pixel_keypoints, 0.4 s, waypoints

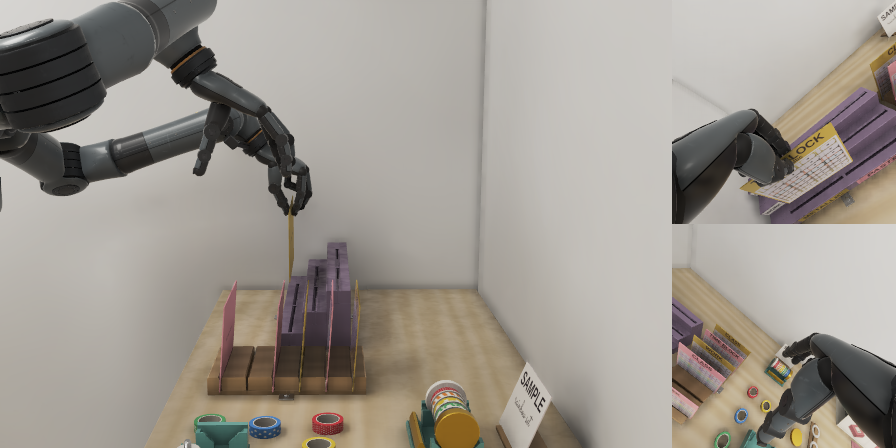R -130 -81 1133, 0 98 18, 100 -2 8, 96, tips 17 -13 122, 29 106 123, 6 107 125, -18 107 121. L -91 -33 1657, 6 97 23, -100 6 3, 0, tips 17 -39 123, 24 -53 125, 6 -53 124, -14 -43 57. Camera 502, 0 -98 -18

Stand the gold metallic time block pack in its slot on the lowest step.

R404283500 L455414532455498531465497531t502487495i499508497m500506497r500500500
